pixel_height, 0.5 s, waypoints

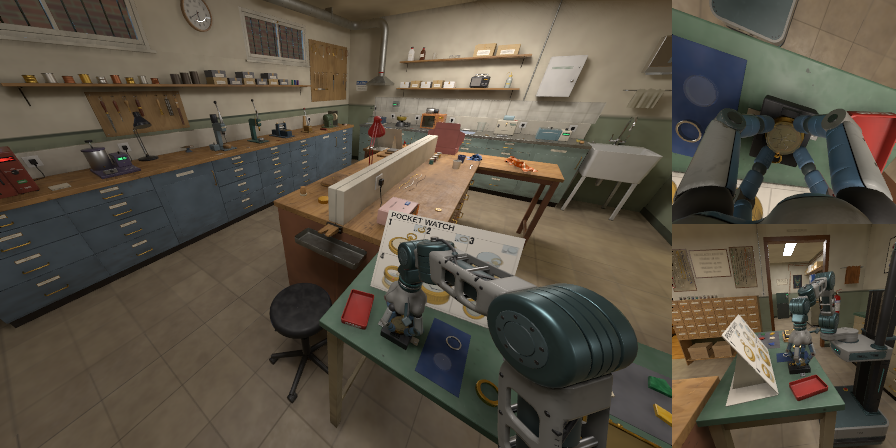R 194 606 421, 0 100 0, -47 0 89, 43, tips 0 -30 157, 30 0 157, 0 32 157, -32 0 157. Base. Camera 658, 0 52 85, 100 0 0

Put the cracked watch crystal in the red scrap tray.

R400318065500500500485t500502499i494500498m500495498r505500498
